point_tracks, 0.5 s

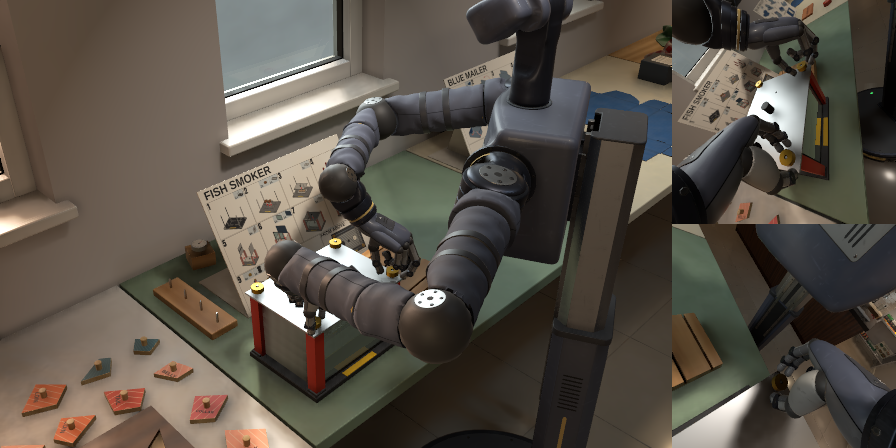R 113 91 1513, 2 85 52, 98 9 -18, 32, tips 15 23 125, 24 71 126, 6 71 126, -10 40 66, -21 39 60. L -40 177 1379, 2 86 52, -18 51 -84, 33, tips 15 -23 124, 24 -71 126, 6 -71 126, -10 -40 66, -22 -39 60. Base. Camera 1062, -1 -85 -53
0: (392.3, 217.0, 1.451)
1: (378.3, 266.9, 1.518)
2: (404.2, 269.5, 1.508)
3: (0.015, 0.023, 0.125)
4: (0.024, 0.071, 0.126)
5: (0.006, 0.071, 0.126)
6: (-0.010, 0.040, 0.066)
7: (-0.021, 0.039, 0.060)
10: (311.0, 265.2, 1.317)
11: (310.2, 328.4, 1.357)
12: (316.1, 310.6, 1.401)
13: (0.015, -0.023, 0.124)
14: (0.024, -0.071, 0.126)
15: (0.006, -0.071, 0.126)
16: (-0.010, -0.040, 0.066)
17: (-0.022, -0.039, 0.060)
base: (0.000, 0.000, 0.000)

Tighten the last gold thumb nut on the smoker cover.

0: (392.6, 217.1, 1.450)
1: (380.7, 272.5, 1.501)
2: (401.2, 263.4, 1.527)
3: (0.015, 0.024, 0.125)
10: (312.4, 264.8, 1.317)
11: (322.5, 326.2, 1.361)
12: (306.3, 311.6, 1.398)
14: (0.024, -0.071, 0.125)
16: (-0.010, -0.040, 0.065)
17: (-0.021, -0.039, 0.060)
